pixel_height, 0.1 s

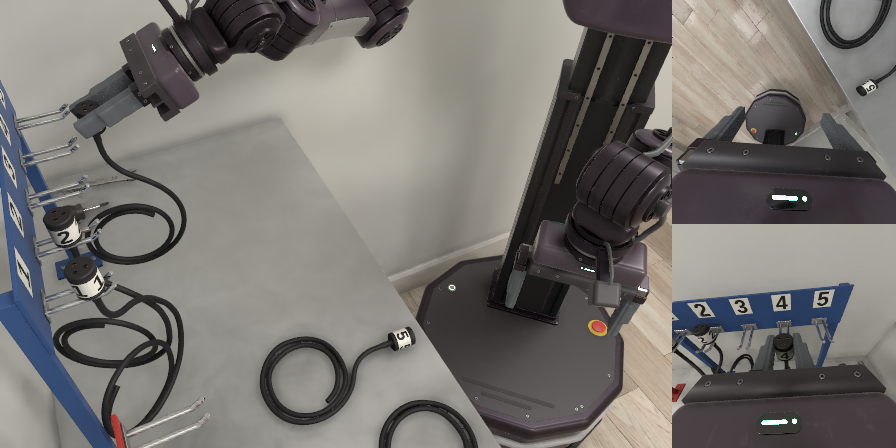R -277 396 535, -84 38 -39, -42 0 91, 25. L 276 597 418, 0 100 0, -94 0 34, 110. Camera 728, 0 73 69, 100 0 0

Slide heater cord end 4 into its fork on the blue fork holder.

R075119332500500500475 L561309132500500500500
